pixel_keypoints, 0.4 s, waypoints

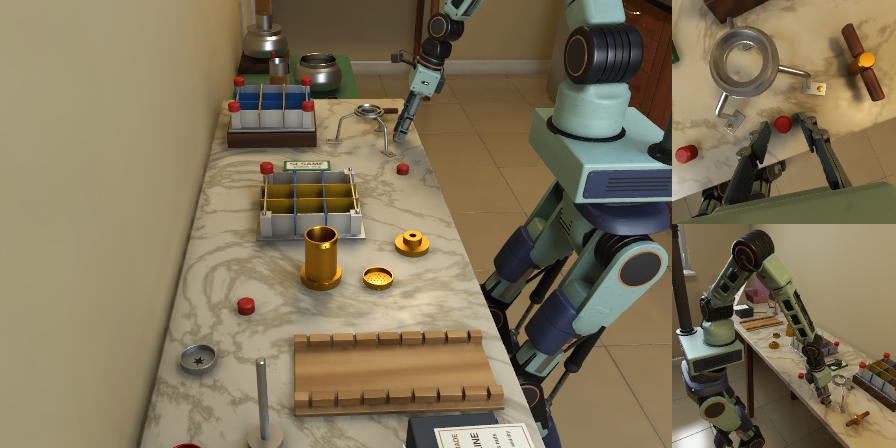R 168 -243 1677, -33 79 52, 8 -52 85, 50. Base. Camera 704, 1 -85 -53

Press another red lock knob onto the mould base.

R582296500563363510563356490 B500500500
